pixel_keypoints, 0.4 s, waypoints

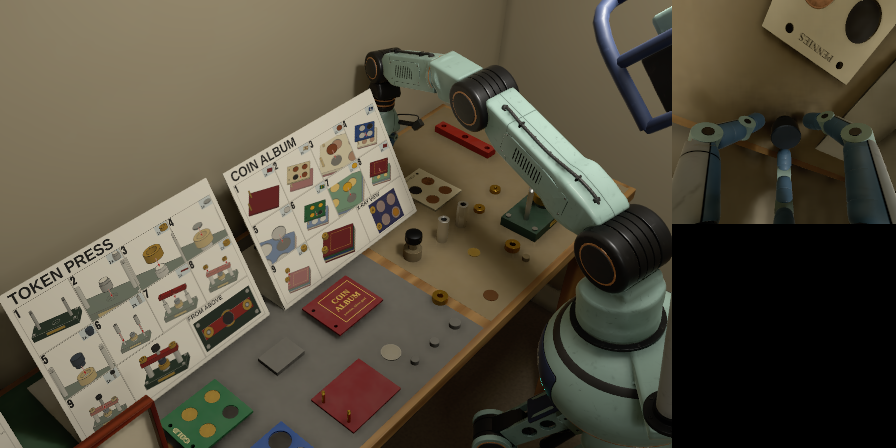R 98 -155 1893, -5 80 60, -67 42 -61, 50, tips 0 -33 146, 29 17 147, -28 16 147. Base. Camera 1132, 0 -76 -65

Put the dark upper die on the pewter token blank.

R543339500544400495535408505t500513500i489493500m512493500
